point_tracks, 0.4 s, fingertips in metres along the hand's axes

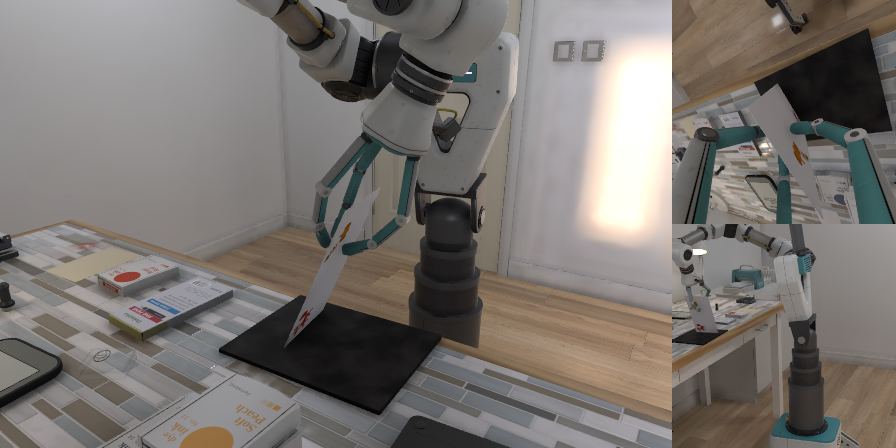R 2 19 640, -40 78 48, 2 53 -85, 19, tips 0 -16 199, 14 8 199, -14 8 199. Base. Camera 1168, -2 -95 -32
0: (379.2, 157.1, 0.582)
1: (336.6, 229.6, 0.657)
2: (337.2, 246.8, 0.624)
3 thumb: (0.000, -0.016, 0.199)
4 index: (0.014, 0.008, 0.199)
5 middle: (-0.014, 0.008, 0.199)
base: (0.000, 0.000, 0.000)

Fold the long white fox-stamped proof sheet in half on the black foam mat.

0: (378.3, 155.6, 0.584)
1: (336.9, 231.5, 0.653)
2: (338.0, 244.3, 0.628)
3 thumb: (0.000, -0.011, 0.199)
4 index: (0.010, 0.006, 0.199)
5 middle: (-0.010, 0.006, 0.199)
